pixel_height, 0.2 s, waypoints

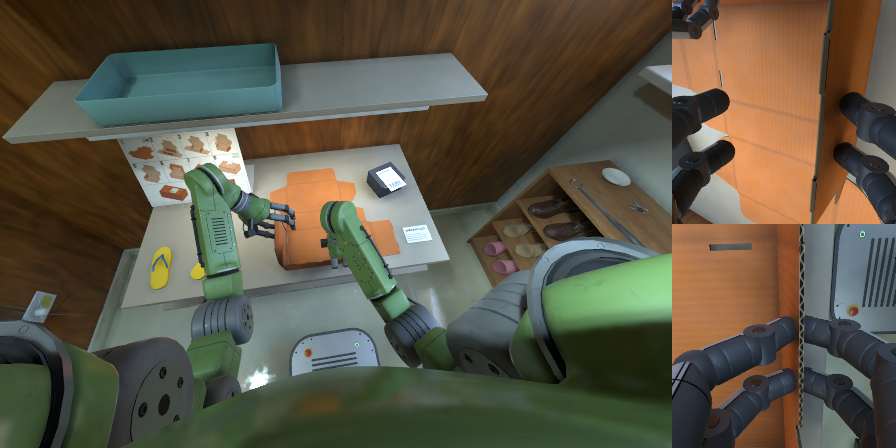R 9 712 297, 0 100 1, 14 1 -99, 0, tips 19 2 143, 18 14 144, -18 15 143, -18 2 142. L -171 612 358, 49 87 6, -86 49 -10, 67, tips 19 41 146, 18 -41 147, -18 -41 146, -18 42 147. Base. Camera 786, 0 86 51, 100 0 0

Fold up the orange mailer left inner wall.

R338256071500500500500t500514491i500469481m500475487r500526480 L292224173500500499499i500500500m500500500r500498500 B500500500
